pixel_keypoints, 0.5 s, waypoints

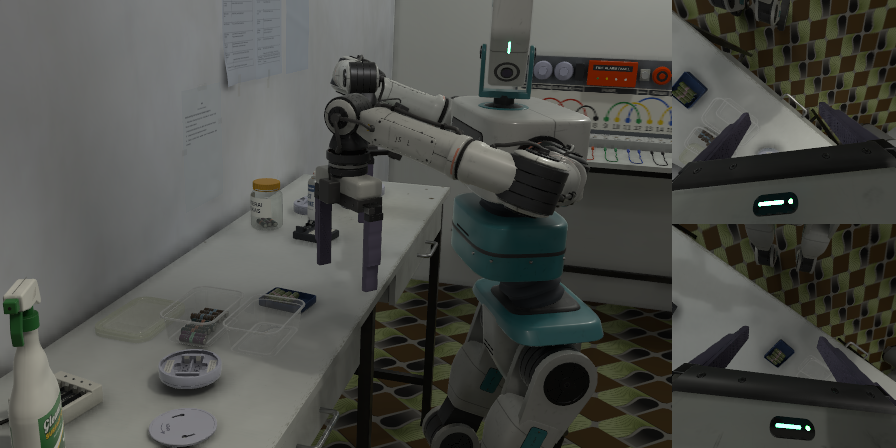R 45 -35 1583, -2 95 30, 15 30 -94, 128. L 16 76 1293, -1 95 30, 53 26 -80, 128. Base. Camera 648, 2 -95 -30

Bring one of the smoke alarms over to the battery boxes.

R522387502514458501527488502 L508463502532587502484547502 B500500365
